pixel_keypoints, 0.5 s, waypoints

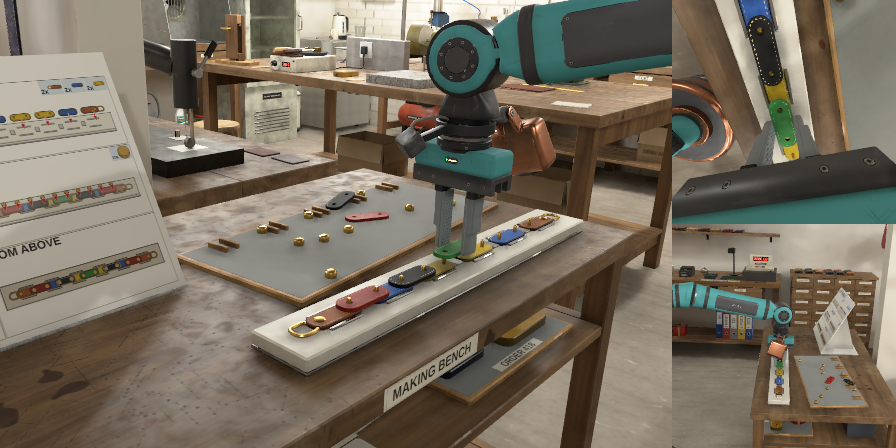R 150 21 837, -2 95 32, -73 -23 64, 27. Camera 333, 2 -95 -32

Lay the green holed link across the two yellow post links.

R626397505632544506603531502
